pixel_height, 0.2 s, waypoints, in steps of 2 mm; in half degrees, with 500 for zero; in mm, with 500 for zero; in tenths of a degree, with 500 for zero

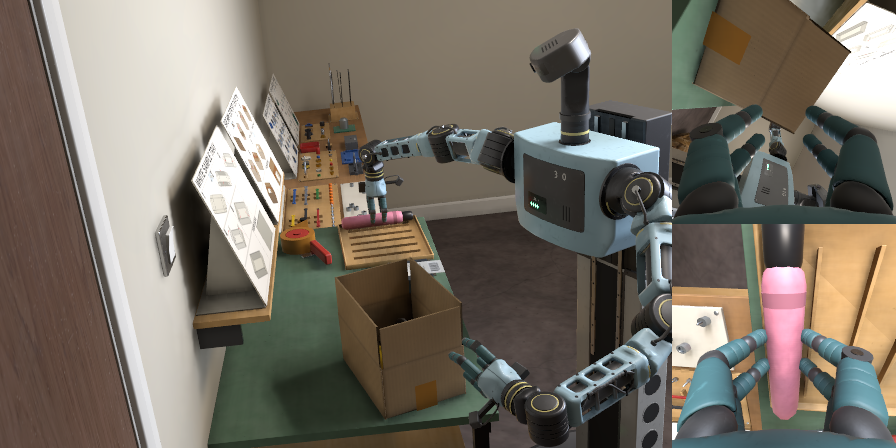R 39 917 2345, -1 100 7, 7 7 -100, 31, tips 19 -23 130, 19 24 130, -19 24 131, -19 -23 131. L 167 802 1259, -44 0 90, -45 -87 -22, 44, tips 18 30 131, 19 -30 131, -19 -30 131, -19 30 131. Base. Camera 1756, -4 37 93, 99 11 0

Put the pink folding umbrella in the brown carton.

R377215419500500500485t500519493i500471488m500470487r500528488 L468359477500500500499t500501501i500500500m500500500r500499500
